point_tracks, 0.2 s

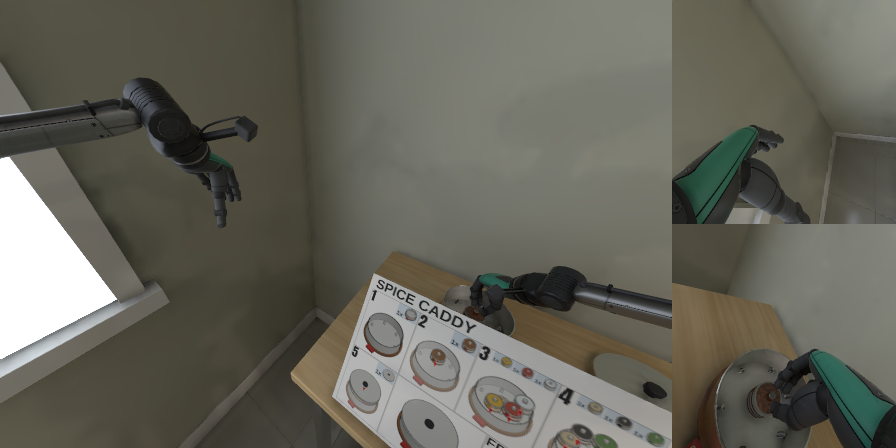R 391 220 603, 2 83 56, -6 -56 83, 16, tips 16 29 125, 25 60 125, 6 61 126, -10 41 61, -21 40 55. L -229 -35 480, 0 85 53, 15 52 -84, 96, tips 15 12 123, 21 -106 124, 4 -106 125, -13 -107 122, -28 -104 102. Base. Camera 1461, 0 -85 -53
0: (497.7, 273.5, 0.536)
1: (484.5, 310.7, 0.588)
2: (476.4, 299.0, 0.618)
3: (0.016, 0.029, 0.125)
4: (0.025, 0.060, 0.125)
5: (0.006, 0.061, 0.126)
6: (-0.010, 0.041, 0.061)
7: (-0.021, 0.040, 0.055)
10: (212.1, 149.5, 0.417)
11: (220.4, 220.6, 0.432)
12: (234.4, 195.5, 0.529)
13: (0.015, 0.012, 0.123)
14: (0.021, -0.106, 0.124)
15: (0.004, -0.106, 0.125)
16: (-0.013, -0.107, 0.122)
17: (-0.028, -0.104, 0.102)
base: (0.000, 0.000, 0.000)

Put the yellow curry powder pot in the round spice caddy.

0: (521.0, 276.1, 0.505)
1: (504.9, 314.6, 0.559)
2: (494.8, 303.2, 0.586)
3: (0.015, 0.032, 0.124)
4: (0.024, 0.061, 0.125)
5: (0.006, 0.061, 0.125)
6: (-0.010, 0.040, 0.063)
7: (-0.021, 0.040, 0.057)
10: (212.0, 149.5, 0.417)
11: (220.3, 220.6, 0.431)
12: (234.3, 195.5, 0.529)
